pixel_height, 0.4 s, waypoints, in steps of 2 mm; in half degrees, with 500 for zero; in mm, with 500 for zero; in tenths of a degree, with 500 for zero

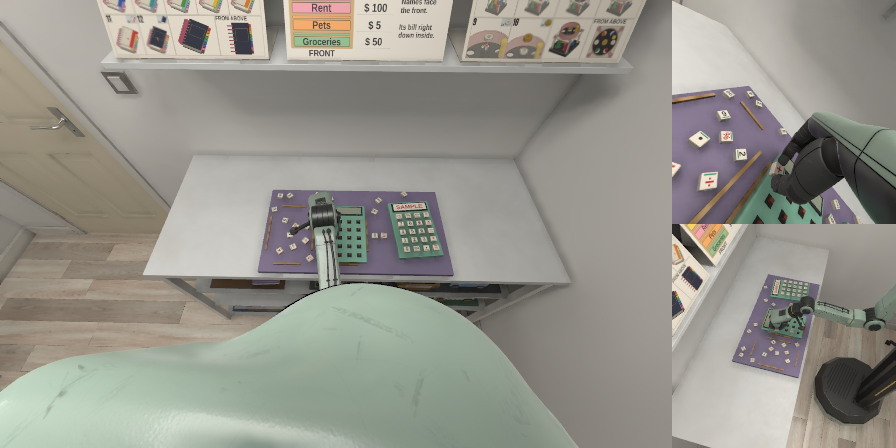R -53 817 535, 11 99 12, -21 -9 97, 6, tips 19 38 148, 22 73 150, 8 54 76, -14 51 68. Base. Camera 1754, 0 85 53, 100 0 0

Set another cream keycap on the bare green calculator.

R329221469500535500494t502515496i502485495m500500500r500500500
